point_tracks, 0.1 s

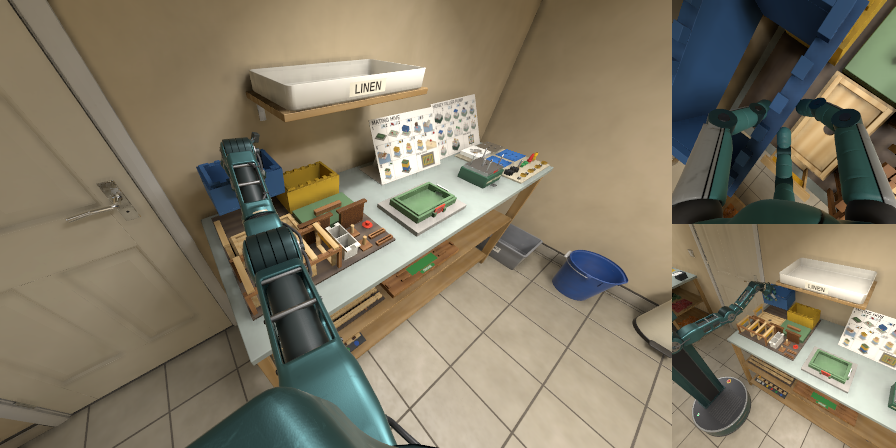R -284 -136 732, -11 33 94, 59 78 -21, 32, tips 0 -23 155, 21 12 154, -22 13 154. Base. Head 55 42. Camera 1443, 0 -74 -67
0: (237.0, 159.4, 0.619)
1: (244.2, 175.4, 0.737)
2: (252.2, 187.2, 0.726)
3: (0.000, -0.023, 0.155)
4: (0.021, 0.012, 0.154)
5: (-0.022, 0.013, 0.154)
base: (0.000, 0.000, 0.000)
head: (0.959, 0.732)

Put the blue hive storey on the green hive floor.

0: (249.0, 153.3, 0.599)
1: (255.5, 172.1, 0.716)
2: (261.4, 180.7, 0.709)
3: (0.000, -0.011, 0.150)
4: (0.016, 0.009, 0.152)
5: (-0.017, 0.010, 0.152)
